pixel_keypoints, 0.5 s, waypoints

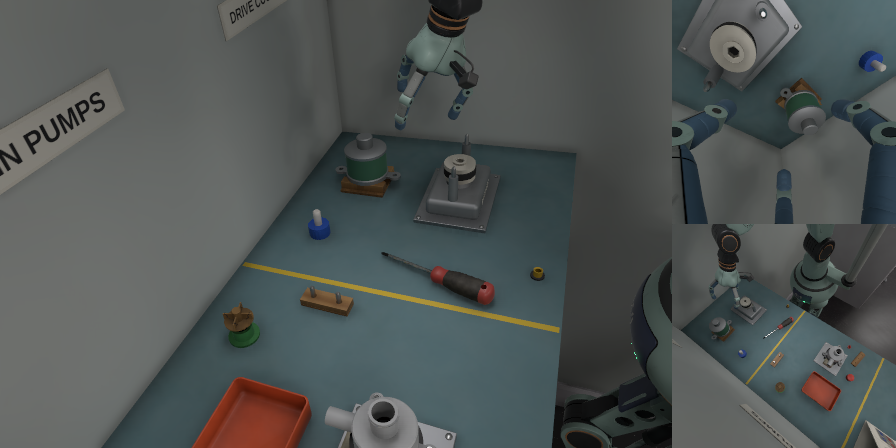R 146 -206 889, -13 63 77, -98 -17 -3, 105, tips 0 -61 146, 52 31 147, -53 30 147. Base. Camera 1473, -11 -78 -62

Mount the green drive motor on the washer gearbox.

R569260546580344561513334530t500500500i500500500m499500500 B500500500
